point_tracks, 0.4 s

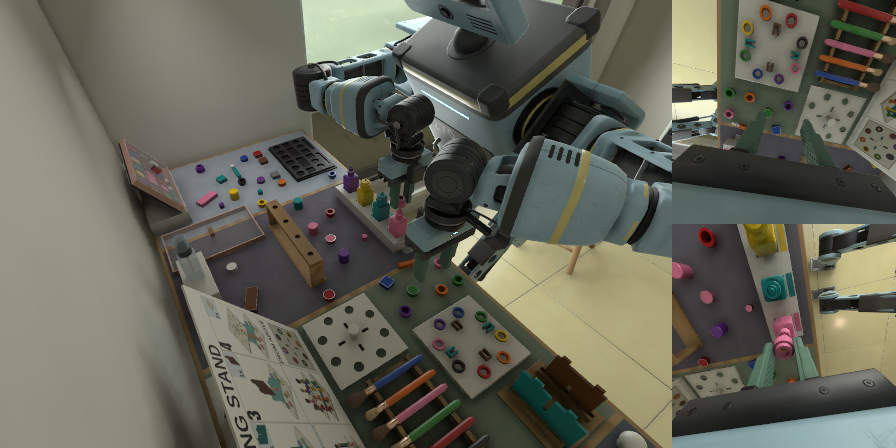R 151 -56 831, 3 73 68, 85 -37 36, 27. L 172 78 632, 3 73 68, -85 38 -36, 48. Base. Camera 666, -3 -73 -68
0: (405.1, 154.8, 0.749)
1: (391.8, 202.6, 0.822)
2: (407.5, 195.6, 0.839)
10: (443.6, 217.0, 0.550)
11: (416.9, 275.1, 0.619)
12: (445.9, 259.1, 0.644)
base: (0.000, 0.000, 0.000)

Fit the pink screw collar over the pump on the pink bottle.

0: (405.1, 159.8, 0.756)
1: (393.6, 205.9, 0.831)
2: (405.9, 200.4, 0.845)
10: (443.5, 217.0, 0.550)
11: (416.9, 275.1, 0.620)
12: (445.9, 259.0, 0.644)
